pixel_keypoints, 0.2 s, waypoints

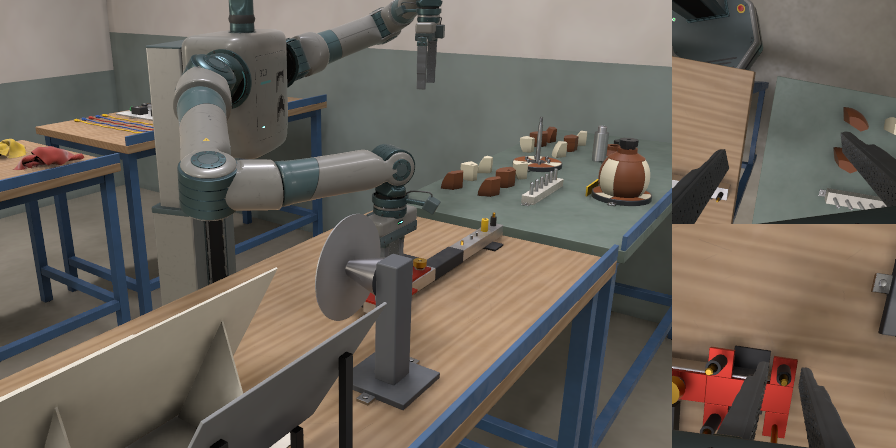R 103 135 1362, 0 94 33, -60 27 -75, 35. L 259 -409 1978, 0 94 34, 31 -32 89, 128. Base. Camera 648, -1 -94 -33

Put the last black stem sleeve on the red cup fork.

R553498494 L590223500 B500500500
